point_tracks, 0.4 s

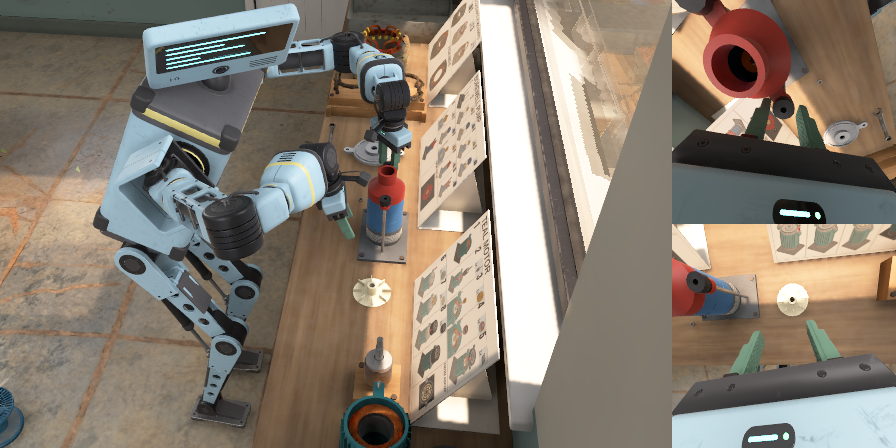R 28 -1 1661, 33 67 67, 5 69 -72, 60. L 138 -160 1863, 0 73 68, -59 -55 59, 36. Base. Camera 1360, 0 -73 -68
0: (329.6, 186.7, 1.581)
1: (346.0, 210.8, 1.690)
2: (348.1, 234.5, 1.632)
10: (390.0, 124.3, 1.781)
11: (380.8, 156.7, 1.880)
12: (394.3, 167.4, 1.847)
base: (0.000, 0.000, 0.000)

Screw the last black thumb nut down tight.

0: (329.6, 186.5, 1.581)
1: (345.9, 210.7, 1.690)
2: (348.1, 234.3, 1.632)
10: (389.9, 124.3, 1.782)
11: (376.8, 162.0, 1.863)
12: (398.1, 162.1, 1.863)
